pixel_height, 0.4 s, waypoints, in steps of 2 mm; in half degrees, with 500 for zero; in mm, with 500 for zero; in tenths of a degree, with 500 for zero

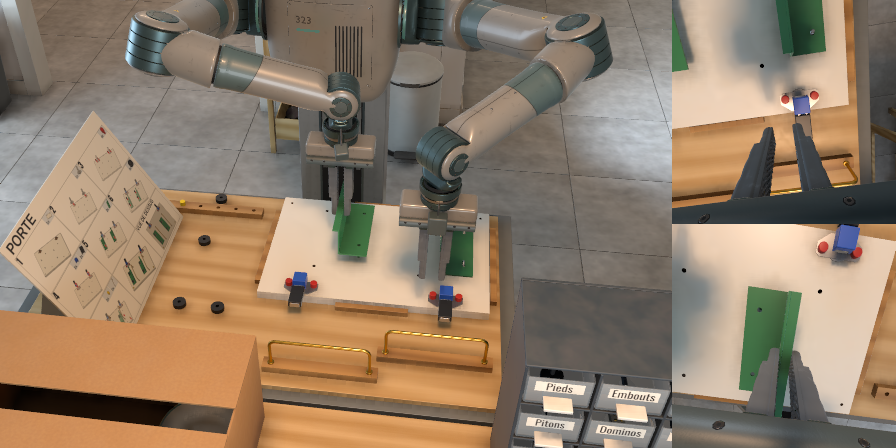R 2 1021 1262, 0 100 0, -99 0 14, 13. L 166 1005 1057, 0 100 0, 99 0 -14, 23. Base. Camera 1935, -1 65 76, 100 1 0

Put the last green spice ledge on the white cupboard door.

R340208456500500500487 L431269465 B500500500
